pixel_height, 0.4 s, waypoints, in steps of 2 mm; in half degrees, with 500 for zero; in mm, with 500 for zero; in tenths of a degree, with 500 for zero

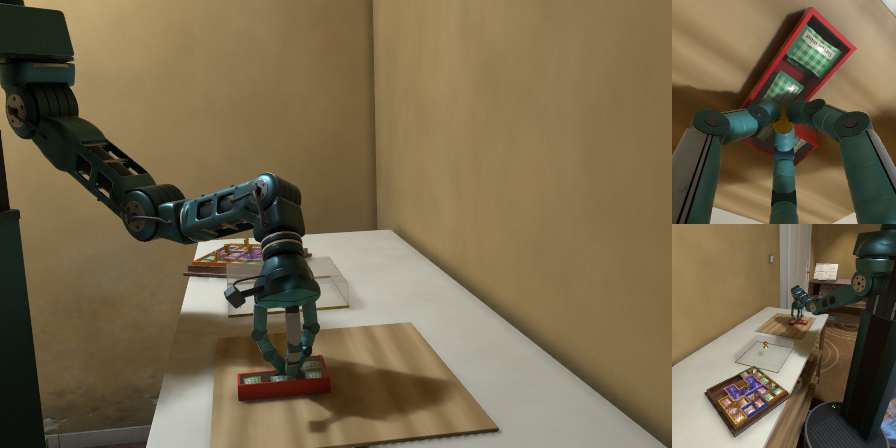R -79 369 911, 0 100 0, -26 0 97, 7, tips 0 -13 152, 10 6 152, -10 6 152. Base. Camera 1214, -1 18 98, 100 3 0

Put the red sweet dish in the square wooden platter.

R288332442500501500493t500513493i483490490m516491490
